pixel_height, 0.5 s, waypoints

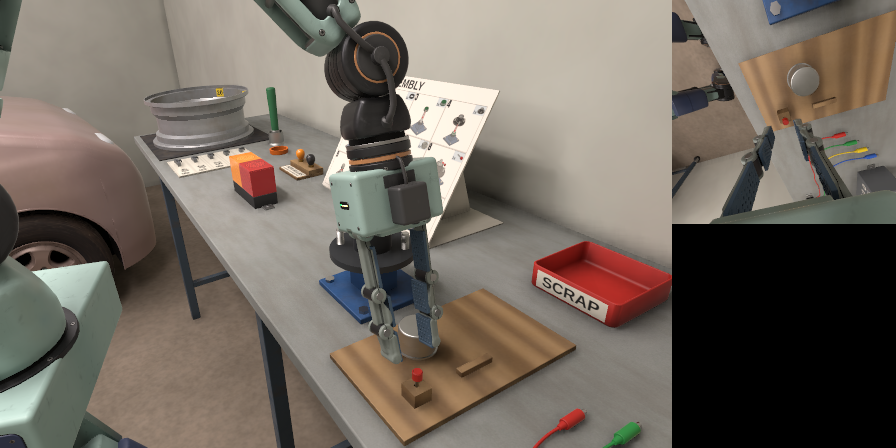R 58 324 406, 12 96 -23, 89 0 46, 36. Camera 415, -3 42 91, 100 6 0

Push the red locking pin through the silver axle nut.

R410360053500500500487
